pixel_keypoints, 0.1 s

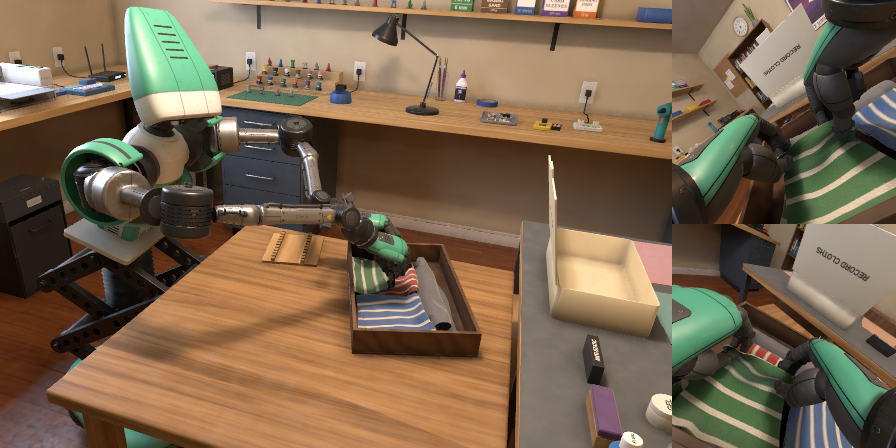R 135 116 1251, 8 79 61, 99 -11 0, 0, tips 16 40 123, 24 56 125, 6 55 124, -10 43 56, -22 42 51. L 138 75 1330, 49 83 27, -87 44 23, 0, tips 15 -42 122, 24 -56 125, 6 -56 124, -10 -43 56, -22 -41 51. Base. Camera 1425, 4 -91 -42

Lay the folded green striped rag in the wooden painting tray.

R556517500555573502561572502t501515494i498492497m499494497r500499500l500500500 L534487504552547503559543503t501487495i498508497m499506497r500500500l501500500 B500500500
